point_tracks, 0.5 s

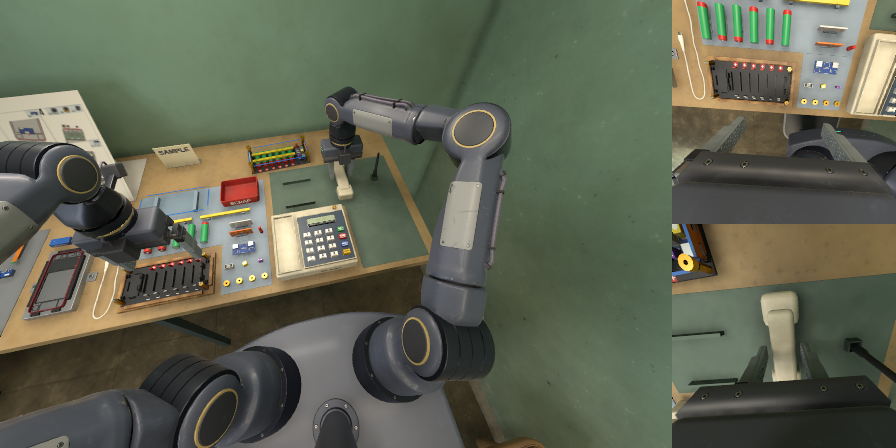R 15 -159 776, -1 54 84, 98 -18 12, 46. L -326 64 467, 0 54 84, 98 -17 11, 110. Base. Head -12 57. Camera 606, 0 -54 -84
0: (340.9, 140.7, 0.675)
1: (329.6, 173.7, 0.772)
2: (350.1, 170.5, 0.780)
10: (114.4, 222.1, 0.366)
11: (197.9, 250.6, 0.474)
12: (125.0, 263.3, 0.460)
base: (0.000, 0.000, 0.000)
head: (-0.203, 0.999)

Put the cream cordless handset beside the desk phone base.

0: (340.5, 142.6, 0.682)
1: (332.0, 174.8, 0.780)
2: (347.4, 172.3, 0.786)
10: (114.5, 222.1, 0.366)
11: (198.0, 250.5, 0.474)
12: (125.1, 263.2, 0.460)
